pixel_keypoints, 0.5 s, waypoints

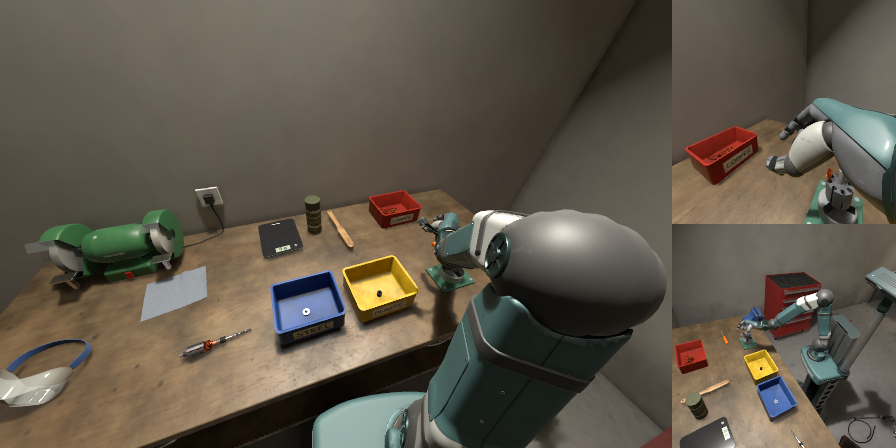R 317 -2 750, -21 2 98, 83 -53 19, 19, tips 15 23 125, 15 71 125, 6 43 74. Base. Camera 1597, 0 -77 -64

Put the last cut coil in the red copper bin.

R651557447618539459626537452t500500500i500500500m500500500 B500500500
